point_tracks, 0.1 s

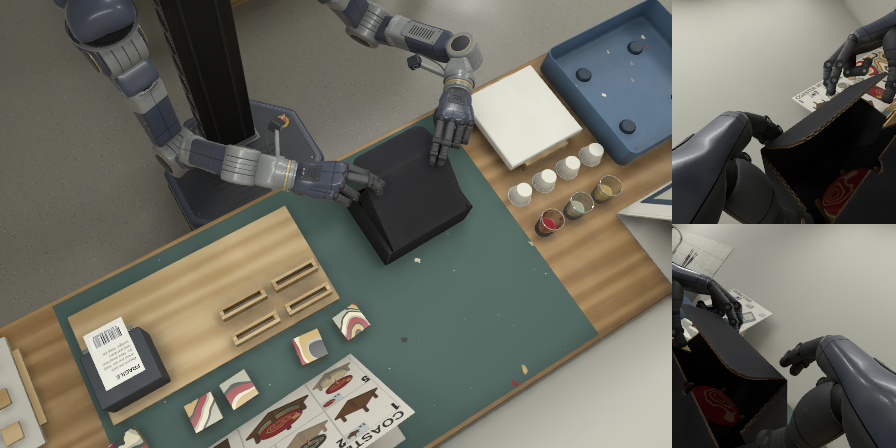R 47 -64 1165, 68 37 63, 71 -15 -69, 73, tips 15 7 125, 24 96 127, 6 93 125, -10 40 64, -21 39 58. L 207 -143 1223, -20 93 31, 11 -29 95, 77, tips 15 -1 124, 24 -94 125, 6 -92 125, -10 -40 66, -21 -39 59. Base. Camera 1211, 3 -36 -93
0: (315.9, 164.1, 1.089)
1: (341.8, 194.4, 1.197)
2: (376.6, 185.8, 1.134)
3: (0.015, 0.007, 0.125)
4: (0.024, 0.096, 0.127)
5: (0.006, 0.093, 0.125)
6: (-0.010, 0.040, 0.064)
7: (-0.021, 0.039, 0.058)
10: (450.1, 96.1, 1.185)
11: (434.1, 149.9, 1.269)
12: (436.3, 158.4, 1.177)
13: (0.015, -0.001, 0.124)
14: (0.024, -0.094, 0.125)
15: (0.006, -0.092, 0.125)
16: (-0.010, -0.040, 0.066)
17: (-0.021, -0.039, 0.059)
base: (0.000, 0.000, 0.000)

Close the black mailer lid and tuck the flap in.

0: (313.4, 144.2, 1.105)
1: (339.9, 176.5, 1.213)
2: (375.4, 166.4, 1.143)
3: (0.015, 0.001, 0.124)
4: (0.024, 0.095, 0.126)
6: (-0.010, 0.041, 0.066)
7: (-0.021, 0.039, 0.060)
10: (449.8, 97.2, 1.190)
11: (433.8, 150.7, 1.273)
12: (436.0, 159.3, 1.182)
13: (0.015, -0.001, 0.125)
14: (0.024, -0.092, 0.125)
